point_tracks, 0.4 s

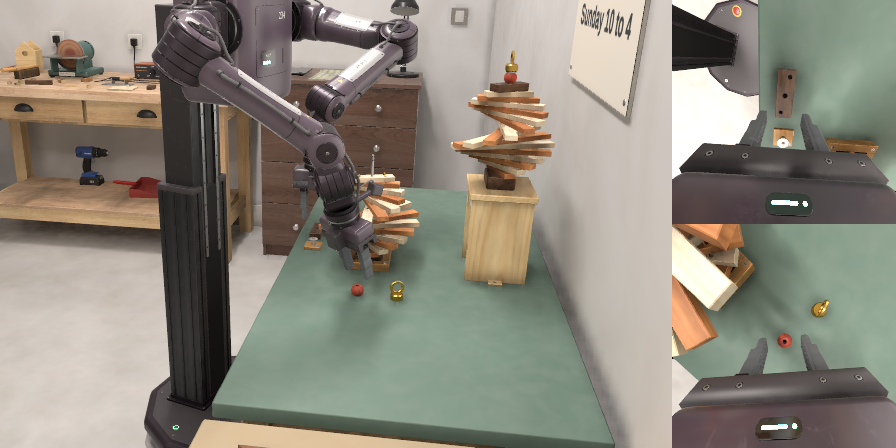R 45 89 1399, 24 81 54, 65 28 -70, 47. L -48 -22 1704, -3 94 35, 99 7 -12, 48. Base. Camera 627, 2 -94 -34
0: (343.6, 218.9, 1.334)
1: (346.1, 261.5, 1.422)
2: (368.4, 272.1, 1.375)
10: (316.4, 167.2, 1.662)
11: (329.1, 214.9, 1.700)
12: (302.0, 213.0, 1.708)
base: (0.000, 0.000, 0.000)

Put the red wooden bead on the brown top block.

0: (343.5, 218.8, 1.334)
1: (346.1, 261.5, 1.423)
2: (368.4, 272.1, 1.375)
10: (316.1, 178.2, 1.672)
11: (328.8, 225.4, 1.709)
12: (301.9, 223.4, 1.718)
